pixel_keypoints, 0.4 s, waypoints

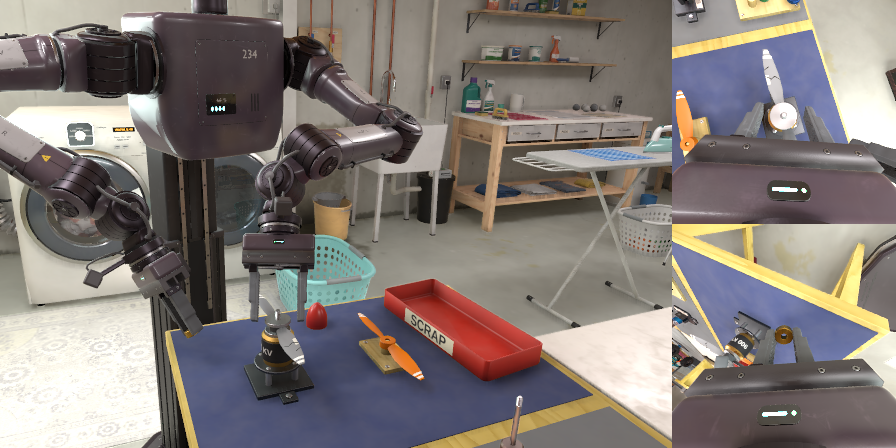R -237 167 877, 49 86 11, -56 22 80, 25. L -89 136 819, 1 96 -29, -100 -1 -6, 58. Camera 1366, 3 -95 -31

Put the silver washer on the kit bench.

R316557501357650512353651489 L443519501424631501458632499
